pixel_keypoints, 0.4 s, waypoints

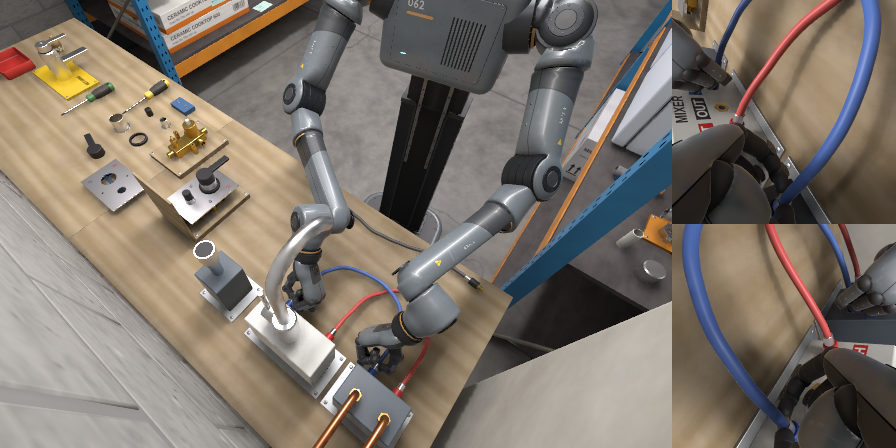R -103 186 839, -63 59 51, 61 78 -15, 1, tips 17 32 107, 25 55 109, 6 44 64, -14 43 56. L 83 312 762, -8 95 30, 85 23 -48, 2, tips 18 -31 107, 25 -54 109, 6 -45 64, -13 -42 57. Base. Camera 1721, 1 -53 -85

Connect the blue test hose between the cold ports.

R487576501451603504462627499t500482503i502525502m500498509r500497510 L544642501546721492528707509t499517503i503474502m500502510r500503508 B500500500
